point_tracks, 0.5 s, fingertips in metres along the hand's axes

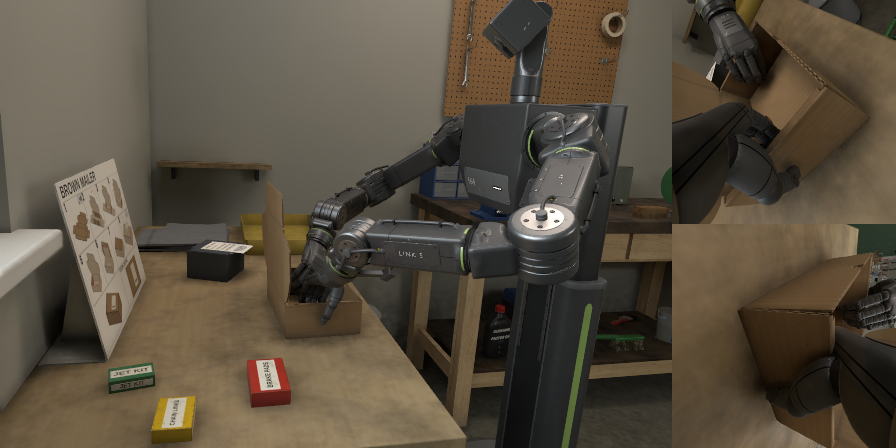R -95 153 1167, -67 73 10, 31 40 -86, 6, tips 14 31 104, 17 49 104, 4 50 104, -10 50 102, -23 50 92. L -29 184 956, -27 96 9, 32 18 -93, 21, tips 13 -28 100, 15 -61 104, 3 -61 103, -11 -60 102, -23 -61 92. Base. Camera 1221, 5 -98 -21
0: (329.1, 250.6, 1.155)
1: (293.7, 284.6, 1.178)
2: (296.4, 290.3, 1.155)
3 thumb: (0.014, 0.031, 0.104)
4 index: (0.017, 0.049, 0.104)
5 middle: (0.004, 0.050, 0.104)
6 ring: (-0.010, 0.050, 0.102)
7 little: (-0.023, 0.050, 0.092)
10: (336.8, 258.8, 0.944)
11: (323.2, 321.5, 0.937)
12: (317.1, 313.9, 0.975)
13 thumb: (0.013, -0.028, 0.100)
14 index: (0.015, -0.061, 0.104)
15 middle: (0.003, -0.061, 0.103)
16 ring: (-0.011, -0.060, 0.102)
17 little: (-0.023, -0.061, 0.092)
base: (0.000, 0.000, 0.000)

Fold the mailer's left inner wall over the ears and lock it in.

0: (329.2, 253.9, 1.156)
1: (293.6, 288.1, 1.176)
2: (295.7, 292.5, 1.158)
3 thumb: (0.014, 0.045, 0.099)
4 index: (0.017, 0.046, 0.102)
5 middle: (0.004, 0.051, 0.104)
6 ring: (-0.010, 0.051, 0.101)
10: (334.9, 266.7, 0.953)
11: (322.9, 329.8, 0.938)
12: (315.9, 322.3, 0.979)
13 thumb: (0.014, -0.027, 0.103)
14 index: (0.017, -0.060, 0.105)
15 middle: (0.004, -0.062, 0.104)
16 ring: (-0.011, -0.059, 0.102)
17 little: (-0.023, -0.060, 0.092)
